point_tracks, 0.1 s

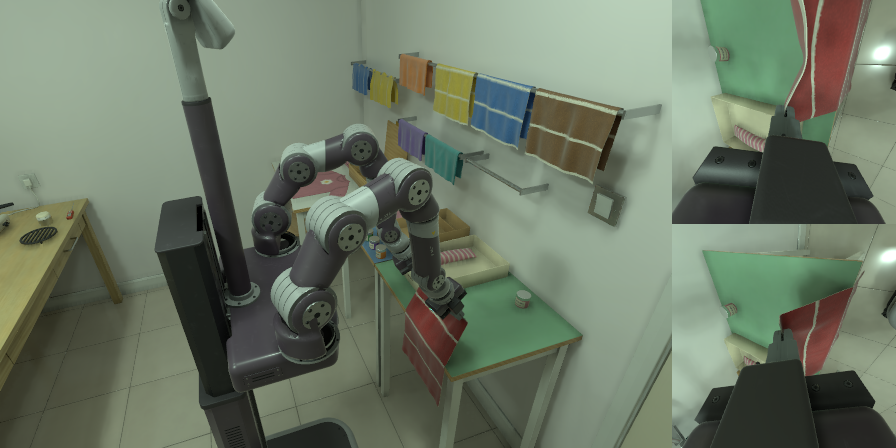R 335 247 1084, 51 56 65, -69 72 -7, 2. L 281 169 1232, 58 68 45, -81 54 23, 2. Base. Camera 927, -6 -86 -50
0: (441.7, 292.9, 1.006)
1: (458.9, 309.3, 1.085)
2: (453.6, 315.1, 1.084)
10: (405.5, 252.1, 1.178)
11: (421.6, 278.7, 1.234)
12: (427.6, 275.1, 1.229)
base: (0.000, 0.000, 0.000)

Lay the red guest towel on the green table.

0: (451.1, 294.6, 1.023)
1: (467.0, 311.8, 1.101)
2: (461.4, 317.7, 1.099)
10: (414.8, 254.7, 1.192)
11: (428.7, 281.5, 1.249)
12: (435.2, 277.9, 1.244)
